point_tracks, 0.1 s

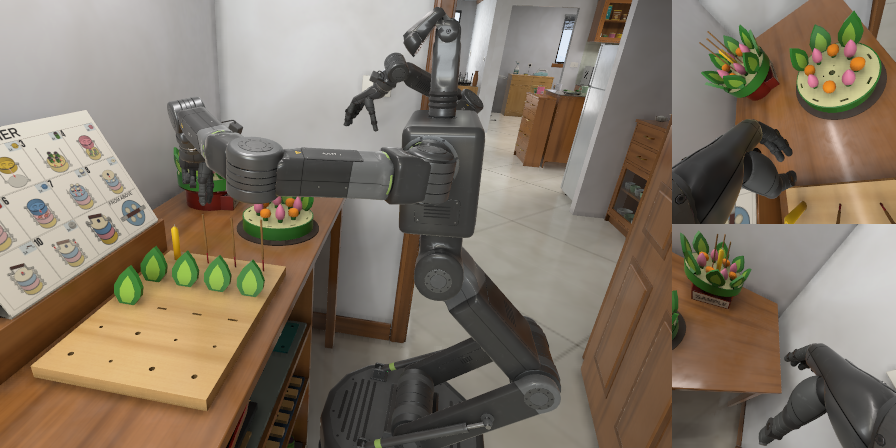R 86 -340 1443, -6 91 40, -81 -28 51, 96, tips 15 -12 123, 21 106 124, 4 106 125, -13 107 122, -28 104 102. L -330 -63 1051, -1 99 16, 17 16 -97, 20, tips 15 -29 125, 24 -64 125, 6 -65 126, -10 -40 66, -21 -39 59. Base. Camera 536, 5 -91 -40
0: (362.9, 87.9, 1.395)
1: (374.4, 126.9, 1.413)
2: (346.0, 121.6, 1.473)
3: (0.015, -0.012, 0.123)
4: (0.021, 0.106, 0.124)
5: (0.004, 0.106, 0.125)
6: (-0.013, 0.107, 0.122)
7: (-0.028, 0.104, 0.102)
10: (201.7, 149.3, 1.032)
11: (202.4, 198.6, 1.032)
12: (204.5, 197.0, 1.071)
13: (0.015, -0.029, 0.125)
14: (0.024, -0.064, 0.125)
15: (0.006, -0.065, 0.126)
16: (-0.010, -0.040, 0.066)
17: (-0.021, -0.039, 0.059)
base: (0.000, 0.000, 0.000)

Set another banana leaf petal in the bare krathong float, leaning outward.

0: (362.9, 87.9, 1.395)
1: (374.3, 127.0, 1.414)
2: (346.0, 121.7, 1.473)
10: (185.2, 156.9, 0.973)
11: (183.3, 209.2, 0.970)
12: (188.1, 207.3, 1.010)
14: (0.024, -0.065, 0.125)
16: (-0.010, -0.040, 0.065)
